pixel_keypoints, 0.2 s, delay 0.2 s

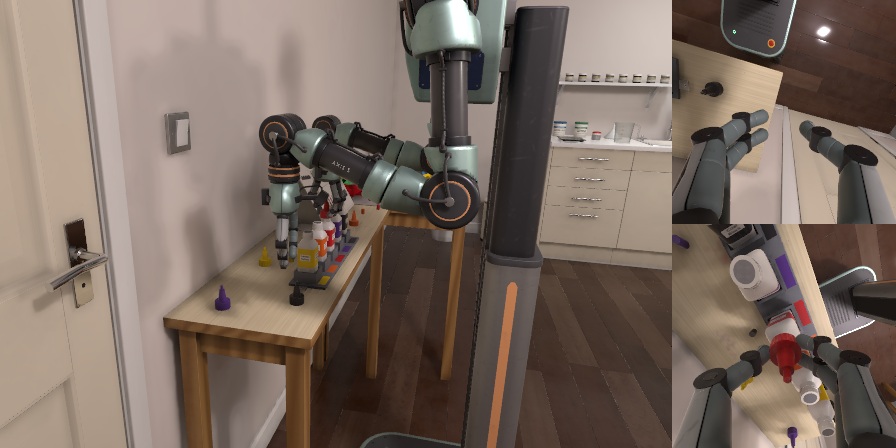R -29 -39 1406, -2 96 28, 81 18 -56, 25, tips 0 -22 145, 12 21 147, -12 21 146. L -98 61 948, -2 96 28, -2 28 -96, 34, tips 0 26 145, 12 -25 146, -12 -25 146. Base. Camera 513, 2 -96 -28

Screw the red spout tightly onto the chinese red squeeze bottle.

R490420502485481499493482505t500523491i500480493m500482494 L448456500447554497450537503t500501500i500500500m500500500 B500500500
